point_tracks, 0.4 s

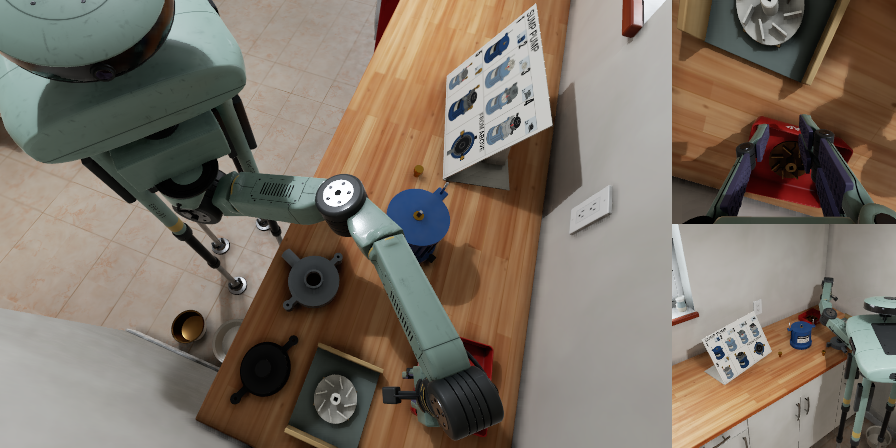R 158 325 632, -1 41 91, -1 -91 41, 38. Base. Camera 798, 2 -41 -91
0: (433.5, 393.2, 0.522)
1: (417.2, 405.5, 0.620)
2: (413.9, 372.5, 0.643)
base: (0.000, 0.000, 0.000)

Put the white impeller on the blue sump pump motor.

0: (377.6, 404.6, 0.499)
1: (365.7, 415.2, 0.597)
2: (370.7, 381.3, 0.620)
